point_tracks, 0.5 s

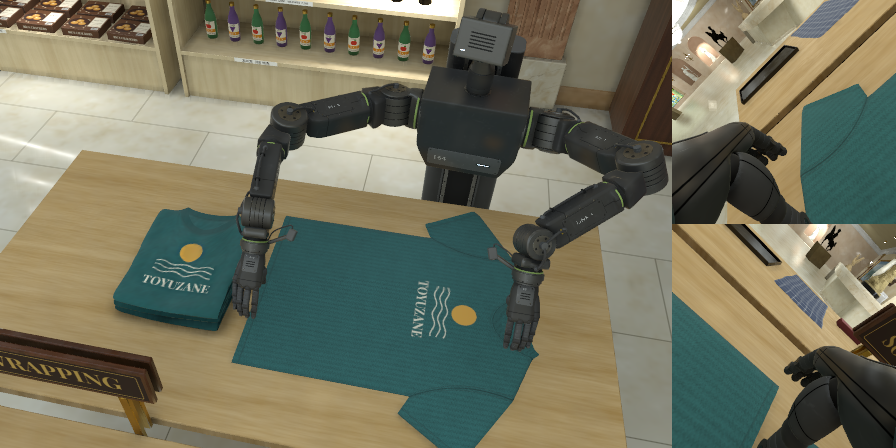R -181 168 1426, -1 70 71, -20 70 -69, 81, tips 13 -10 103, 18 89 104, 3 90 105, -11 90 102, -24 88 86. L 374 225 1340, -1 70 71, 21 -70 69, 75, tips 13 5 105, 17 -81 107, 3 -84 105, -10 -85 102, -24 -85 88. Base. Camera 2055, 1 -70 -71
0: (252.3, 261.8, 1.341)
1: (262.5, 279.5, 1.461)
2: (250.1, 313.5, 1.391)
3: (0.013, -0.010, 0.103)
4: (0.018, 0.089, 0.104)
5: (0.003, 0.090, 0.105)
6: (-0.011, 0.090, 0.102)
7: (-0.024, 0.088, 0.086)
10: (520.7, 292.8, 1.254)
11: (508.4, 309.8, 1.373)
12: (507.7, 345.5, 1.307)
13: (0.013, 0.005, 0.105)
14: (0.017, -0.081, 0.107)
15: (0.003, -0.084, 0.105)
16: (-0.010, -0.085, 0.102)
17: (-0.024, -0.085, 0.088)
base: (0.000, 0.000, 0.000)

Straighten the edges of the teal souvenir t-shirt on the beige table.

10: (526.0, 306.6, 1.266)
11: (513.1, 322.6, 1.384)
12: (513.2, 358.6, 1.317)
13: (0.013, 0.006, 0.105)
14: (0.018, -0.084, 0.105)
16: (-0.011, -0.085, 0.102)
